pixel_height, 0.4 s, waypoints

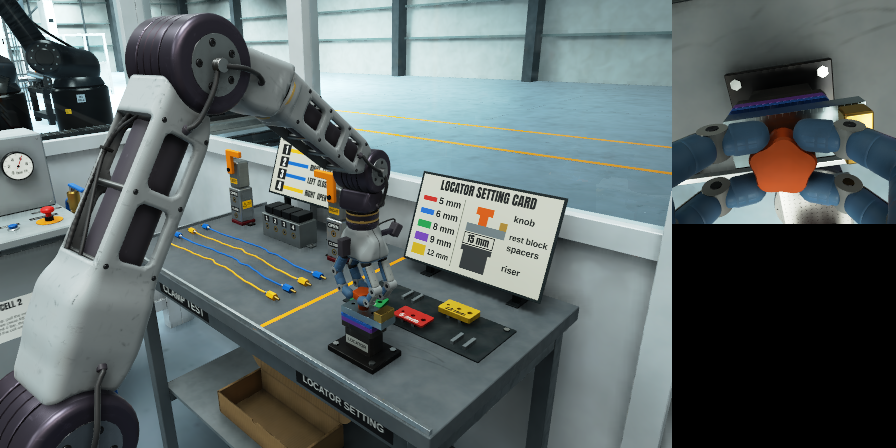R 39 469 871, 0 100 0, 60 0 -80, 13, tips 18 -15 130, 18 13 130, -18 16 131, -18 -19 131. Base. Camera 588, -1 34 94, 100 3 0

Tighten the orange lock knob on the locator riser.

R362298119500605500487t500505497i500490494m500487493r500514493 B500500500
